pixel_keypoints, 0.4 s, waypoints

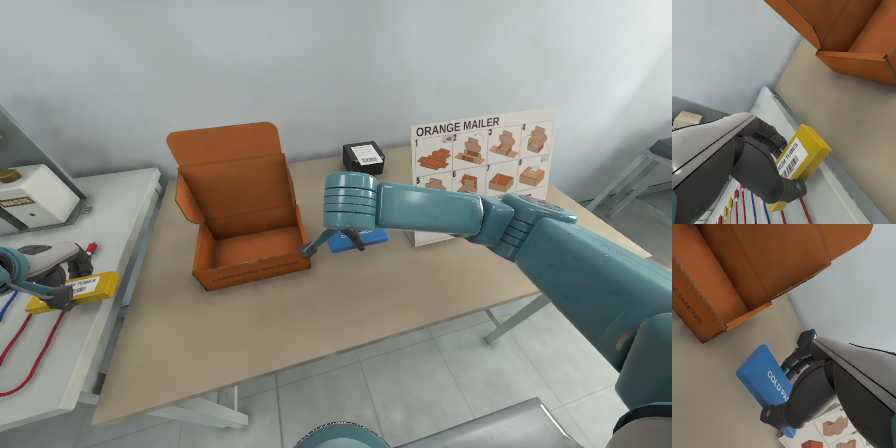R 41 20 521, 33 58 74, -26 -70 66, 52, tips 15 12 124, 21 78 125, 4 79 125. L -467 114 431, -28 71 65, 25 70 -66, 42, tips 15 -15 124, 21 -71 125, 4 -72 125. Base. Head -14 47. Camera 514, 0 -68 -73

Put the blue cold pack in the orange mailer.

R500457496522527507514499488t503535492i499478495m500487497 L205528495233612508245577485t502468492i499519495m500511496 B529506499 E499500
